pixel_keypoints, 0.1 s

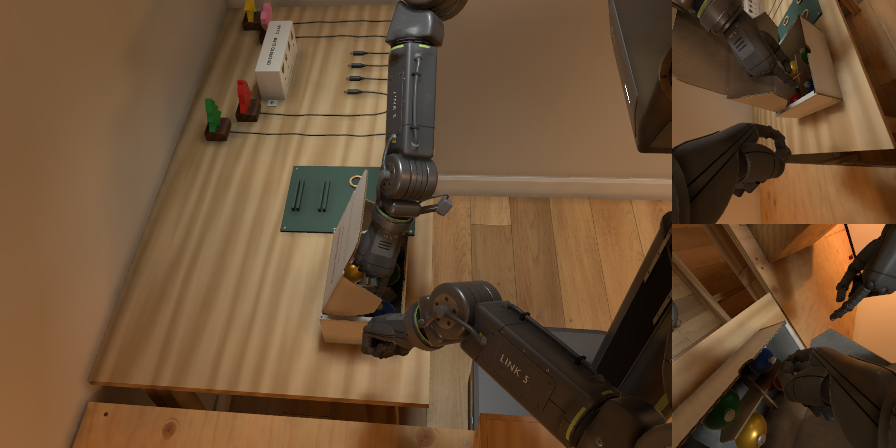R 65 76 1063, -19 30 93, -22 91 -34, 0, tips 27 66 79, 24 92 102, 4 34 54, -9 32 49, -19 31 46. L 69 207 899, -24 87 43, 57 49 -66, 0, tips 28 -66 79, 24 -93 102, 5 -34 53, -9 -32 49, -19 -31 46. Base. Camera 983, -10 -62 -78

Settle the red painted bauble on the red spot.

R550550506534566506531583506t500500501i500500500m500500500r500500500l500500500 L570611500t500500500m500500500r500500500l500500500 B500500500
